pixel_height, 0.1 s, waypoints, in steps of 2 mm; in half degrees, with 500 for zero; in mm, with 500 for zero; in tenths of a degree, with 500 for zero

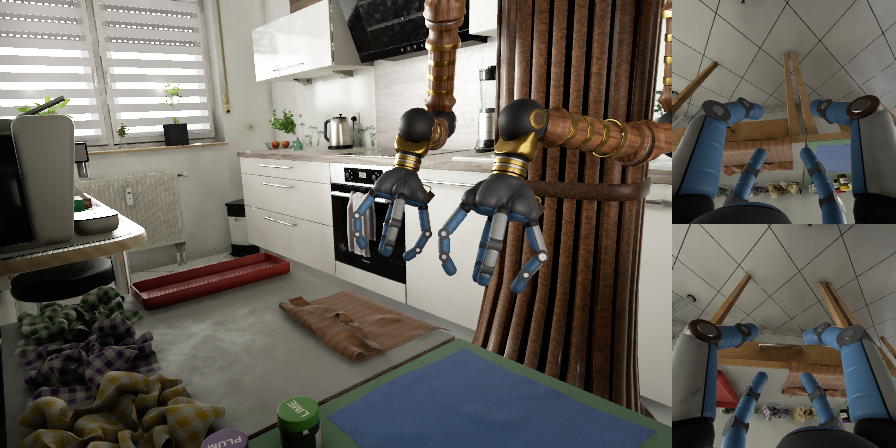R 96 280 987, -30 92 -24, -1 -25 -97, 94, tips 0 -62 179, 50 0 179, 0 52 179, -50 0 179. L 245 279 777, -31 93 -22, 93 25 -28, 94, tips 0 62 179, 52 0 179, 0 -52 179, -50 0 179. Base. Camera 1100, -1 22 98, 100 5 0

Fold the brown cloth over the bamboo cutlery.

R385249408500500500484t500512500i495500500m500495500r505500500 L480276408499498503484t500488500i495500500m500505500r504500500 B501500500
